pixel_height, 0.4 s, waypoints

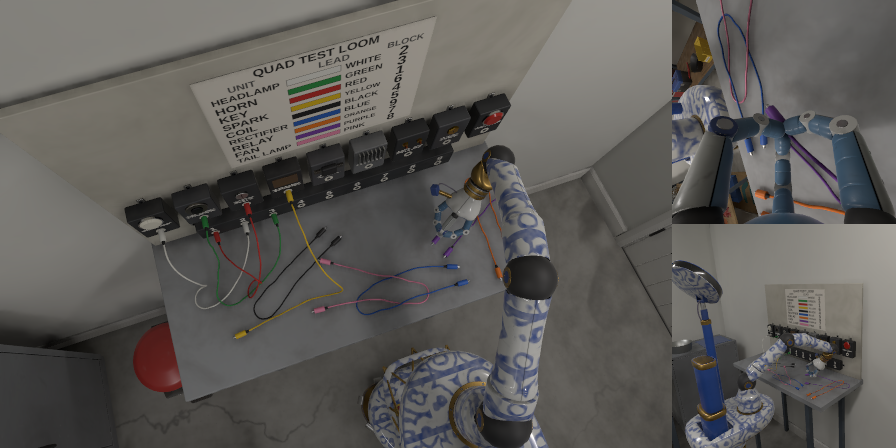R 279 1172 366, -41 77 -48, 50 63 59, 1, tips 0 -7 130, 9 3 133, -9 3 133. Base. Camera 1225, 0 95 32, 100 0 0

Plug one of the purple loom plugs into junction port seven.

R445245091512470493499t500509495i483492487m517492487 B500500500
